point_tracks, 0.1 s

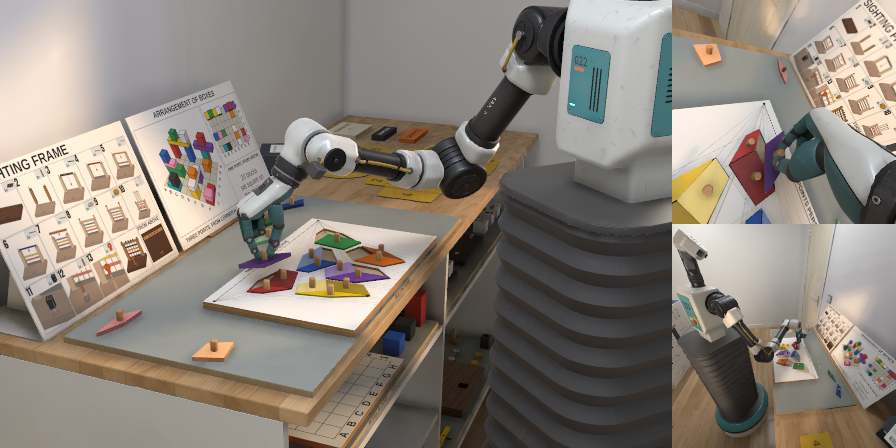R -136 51 1656, 4 94 34, -95 14 -29, 1, tips 15 34 124, 16 56 126, 6 44 64, -10 41 57, -22 41 52. Base. Camera 1567, 0 -94 -34
0: (257.2, 188.8, 1.615)
1: (267.3, 249.5, 1.659)
2: (256.1, 251.2, 1.653)
3: (0.015, 0.034, 0.124)
4: (0.016, 0.056, 0.126)
5: (0.006, 0.044, 0.064)
6: (-0.010, 0.041, 0.057)
7: (-0.022, 0.041, 0.052)
base: (0.000, 0.000, 0.000)

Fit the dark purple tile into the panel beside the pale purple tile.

0: (287.0, 186.7, 1.630)
1: (297.5, 247.7, 1.669)
2: (286.5, 248.5, 1.669)
3: (0.016, 0.041, 0.122)
4: (0.017, 0.049, 0.123)
5: (0.006, 0.045, 0.063)
6: (-0.010, 0.042, 0.057)
7: (-0.022, 0.042, 0.051)
